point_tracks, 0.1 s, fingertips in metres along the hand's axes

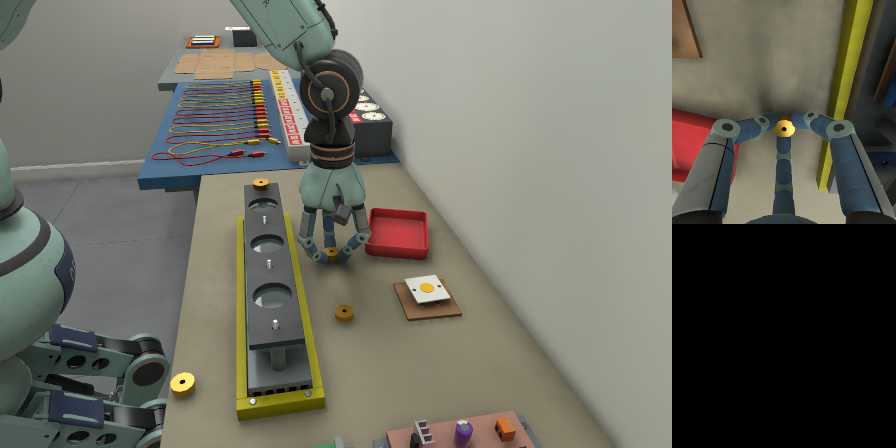R -6 41 689, -1 85 52, -93 -20 31, 18, tips 0 -17 146, 15 9 146, -16 9 146. Base. Camera 414, 1 -85 -52
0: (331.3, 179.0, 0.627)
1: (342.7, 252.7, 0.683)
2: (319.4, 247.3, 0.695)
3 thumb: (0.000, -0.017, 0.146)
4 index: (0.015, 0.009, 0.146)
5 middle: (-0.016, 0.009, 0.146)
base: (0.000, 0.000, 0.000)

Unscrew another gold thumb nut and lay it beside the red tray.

0: (330.6, 181.3, 0.629)
1: (337.7, 253.4, 0.688)
2: (323.4, 250.1, 0.695)
3 thumb: (0.000, -0.004, 0.140)
4 index: (-0.001, 0.001, 0.138)
5 middle: (0.002, -0.001, 0.137)
